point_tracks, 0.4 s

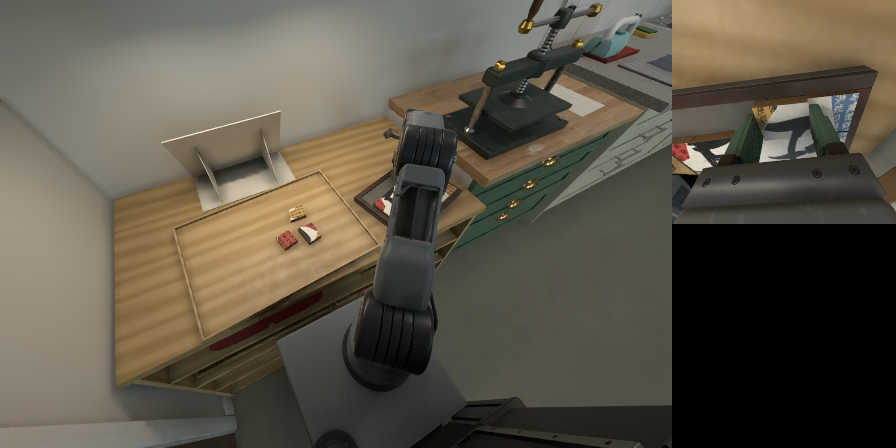R 236 -187 906, 0 59 81, 69 -58 43, 58. Base. Head -27 54. Camera 666, 0 -59 -81
0: (409.9, 141.3, 0.809)
1: (395.3, 175.6, 0.890)
2: (408.1, 164.7, 0.923)
base: (0.000, 0.000, 0.000)
head: (-0.476, 0.943)

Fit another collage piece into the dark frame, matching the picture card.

0: (409.7, 141.1, 0.810)
1: (393.8, 176.5, 0.887)
2: (409.1, 163.5, 0.927)
